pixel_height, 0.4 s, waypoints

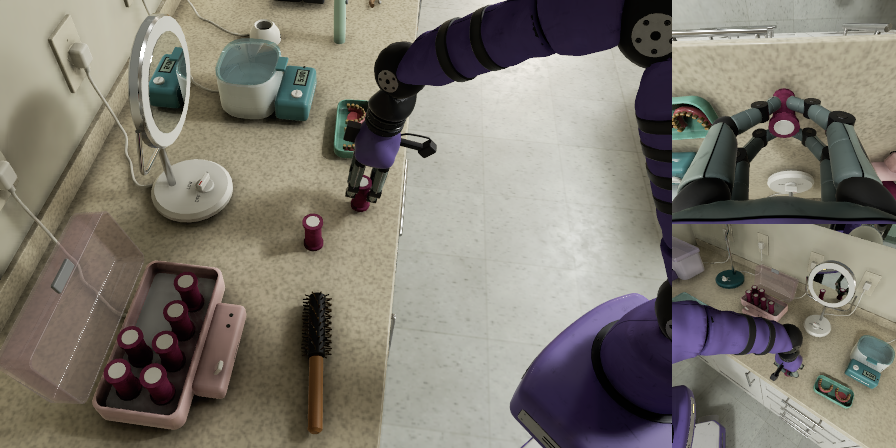R 51 753 668, -18 98 2, -14 0 -99, 5, tips 18 -10 145, 18 11 145, -18 11 145, -18 -11 145. Camera 806, 1 79 61, 100 -1 0

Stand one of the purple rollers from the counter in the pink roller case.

R364143156500500500498t500501499i500498499m500499499r500501499
